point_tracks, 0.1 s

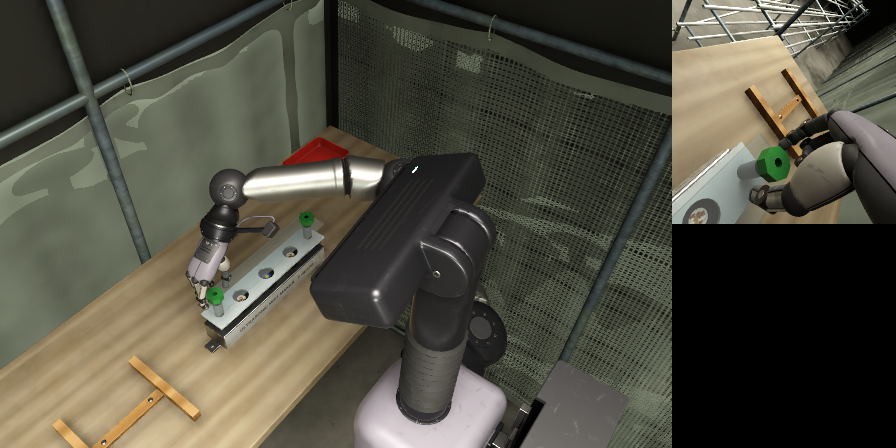R -219 127 1076, 1 69 72, -53 62 -58, 28, tips 12 12 105, 13 68 105, 5 37 58, -9 34 52. Base. Camera 977, -1 -71 -71
0: (203.1, 249.1, 0.989)
1: (223.1, 283.6, 1.090)
2: (205.9, 301.9, 1.062)
3: (0.012, 0.012, 0.105)
4: (0.013, 0.068, 0.105)
5: (0.005, 0.037, 0.058)
6: (-0.009, 0.034, 0.052)
base: (0.000, 0.000, 0.000)

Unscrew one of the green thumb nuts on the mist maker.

0: (203.1, 248.7, 0.989)
1: (226.7, 288.7, 1.081)
2: (201.7, 297.3, 1.067)
3: (0.013, 0.011, 0.105)
4: (0.013, 0.067, 0.105)
5: (0.005, 0.037, 0.061)
6: (-0.009, 0.034, 0.055)
